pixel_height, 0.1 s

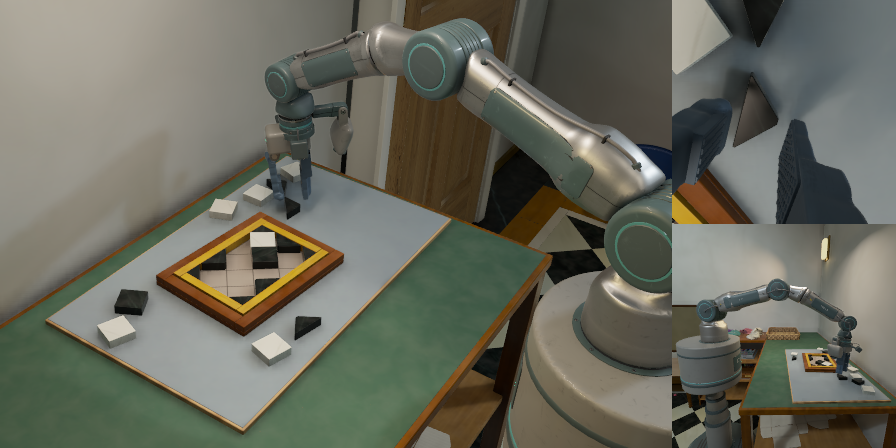R -10 909 1442, 12 99 1, 98 -12 14, 37. Base. Camera 972, 4 56 83, 100 -6 0

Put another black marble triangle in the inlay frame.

R301191057500500500500 B500500500
